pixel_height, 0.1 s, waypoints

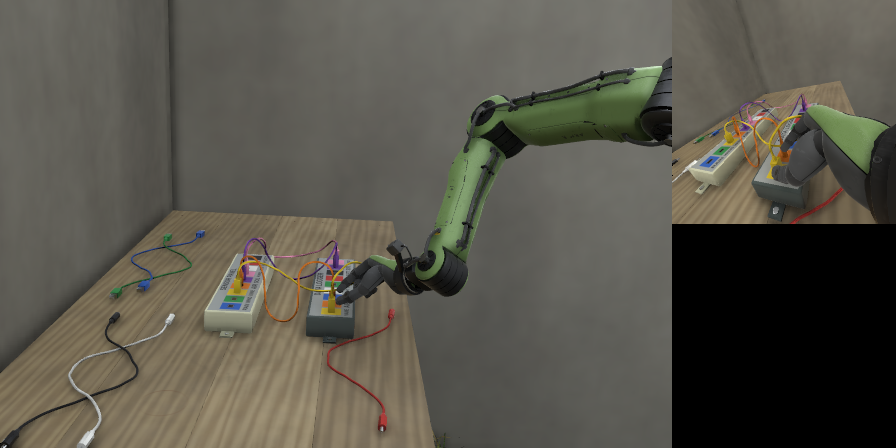R 33 461 1173, -77 63 12, 2 -16 99, 14, tips 15 26 124, 15 67 126, 6 44 74, -10 40 66. Base. Camera 543, 1 27 96, 100 -4 0

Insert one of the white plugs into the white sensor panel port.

R352249165532508518501t500500500i500500499m500500500r500500500 B500500500
